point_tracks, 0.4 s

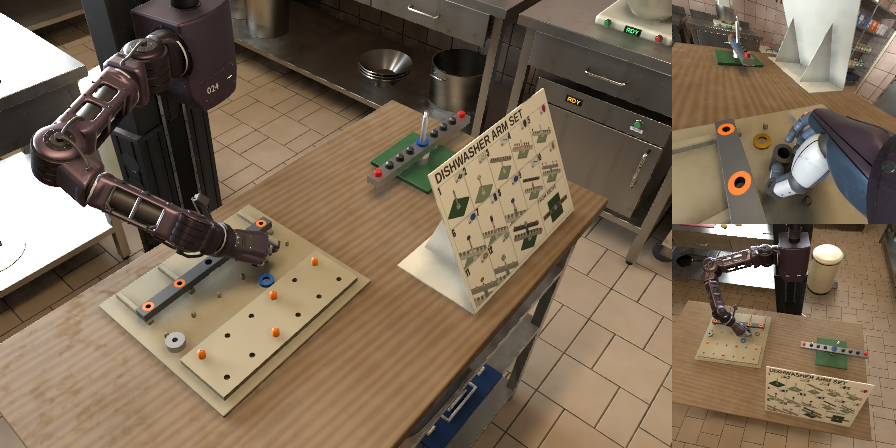R -163 55 1223, 1 33 94, 100 -3 0, 20, tips 14 16 91, 14 62 91, 5 36 62, -8 34 56, -18 33 50. Base. Camera 913, 1 -73 -68
0: (247.6, 231.5, 1.110)
1: (246.3, 250.1, 1.223)
2: (265.8, 249.5, 1.223)
3: (0.014, 0.016, 0.091)
4: (0.014, 0.062, 0.091)
5: (0.005, 0.036, 0.062)
6: (-0.008, 0.034, 0.056)
7: (-0.018, 0.033, 0.050)
base: (0.000, 0.000, 0.000)

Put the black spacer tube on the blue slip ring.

0: (247.5, 231.5, 1.110)
1: (248.2, 250.1, 1.223)
2: (263.8, 249.6, 1.223)
3: (0.014, 0.021, 0.090)
4: (0.014, 0.054, 0.091)
